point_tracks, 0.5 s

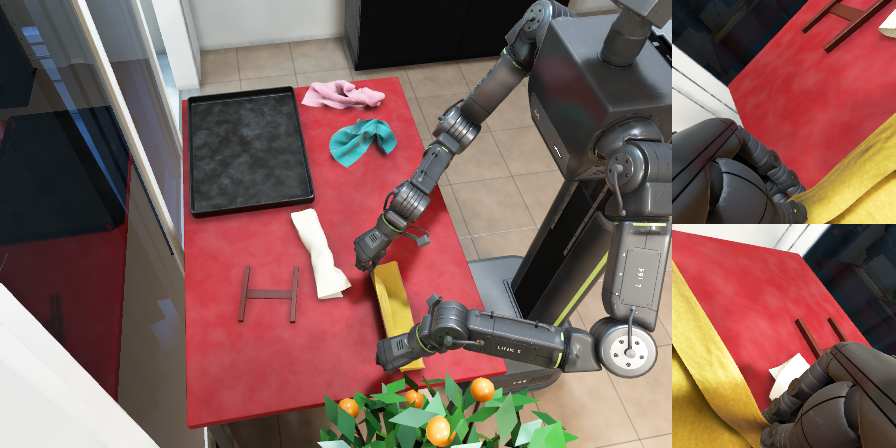R 80 104 1296, -1 59 81, -87 39 -29, 0, tips 12 30 106, 20 41 105, 6 44 106, -8 36 47, -18 35 43. L 114 289 1159, -1 59 81, 99 -8 7, 0, tips 12 -30 105, 19 -42 105, 5 -40 105, -9 -36 47, -18 -35 43. Base. Camera 1161, 1 -59 -81
0: (372.0, 238.2, 1.199)
1: (372.3, 265.0, 1.299)
2: (365.1, 268.5, 1.293)
3: (0.012, 0.030, 0.106)
4: (0.020, 0.041, 0.105)
5: (0.006, 0.044, 0.106)
6: (-0.008, 0.036, 0.047)
7: (-0.018, 0.035, 0.043)
10: (394.1, 335.4, 1.062)
11: (393.3, 358.9, 1.160)
12: (384.0, 359.8, 1.158)
13: (0.012, -0.030, 0.105)
14: (0.019, -0.042, 0.105)
15: (0.005, -0.040, 0.105)
16: (-0.009, -0.036, 0.047)
17: (-0.018, -0.035, 0.043)
base: (0.000, 0.000, 0.000)

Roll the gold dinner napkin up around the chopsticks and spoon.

0: (366.5, 240.8, 1.203)
1: (367.7, 267.4, 1.303)
2: (360.5, 270.9, 1.297)
3: (0.013, 0.047, 0.101)
4: (0.018, 0.036, 0.103)
5: (0.005, 0.036, 0.102)
10: (387.9, 337.9, 1.067)
11: (388.1, 361.1, 1.164)
12: (378.8, 362.1, 1.163)
13: (0.014, -0.043, 0.100)
14: (0.018, -0.036, 0.103)
15: (0.004, -0.035, 0.102)
